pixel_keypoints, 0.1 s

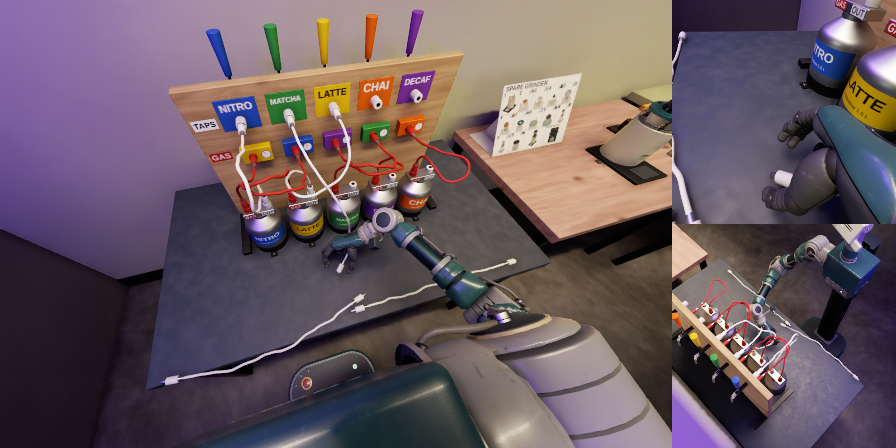R 6 136 716, -19 87 46, -94 -29 16, 56, tips 15 11 124, 23 82 125, 6 82 125, -10 41 66, -21 39 59. Base. Head -16 56. Camera 721, 0 -56 -83

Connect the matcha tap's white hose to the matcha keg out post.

R512510548513568509488553506t500500500i500500500m500500500r500500499l501500499 B500500500
